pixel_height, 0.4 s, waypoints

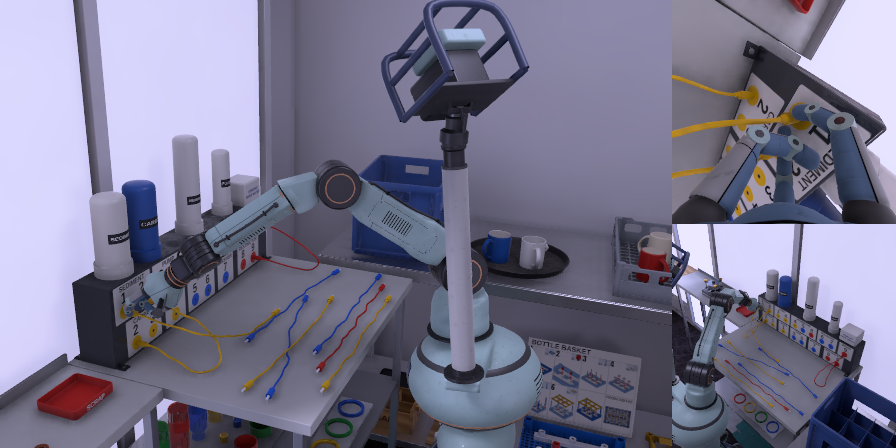R -465 750 1475, -68 70 21, -64 -71 30, 29, tips 0 29 102, 17 10 146, -16 10 147. Base. Camera 889, 1 33 94, 100 -2 0

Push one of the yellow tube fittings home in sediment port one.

R139315134500500500499t500500499i500500500m500500500
